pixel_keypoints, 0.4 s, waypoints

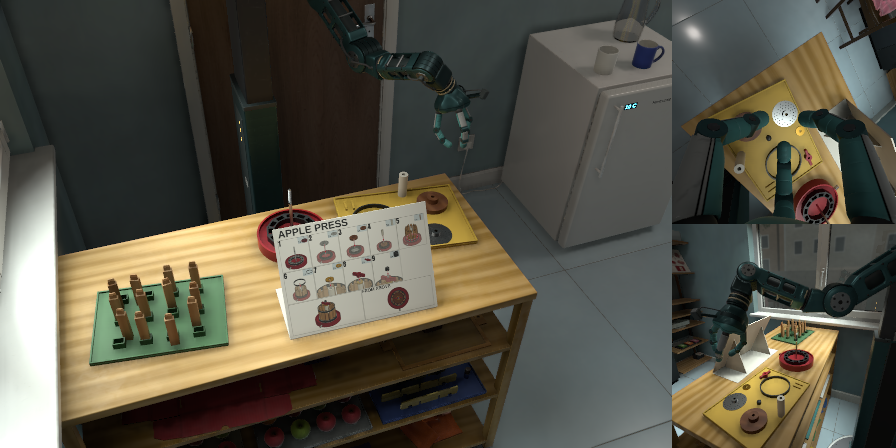R 349 -236 1873, 23 92 33, -71 39 -59, 40, tips 0 -29 152, 24 14 153, -24 14 153. Base. Camera 1344, -1 -76 -65

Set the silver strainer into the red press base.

R604356489616419476594422484t500500501i500500500m500500500 B500500500
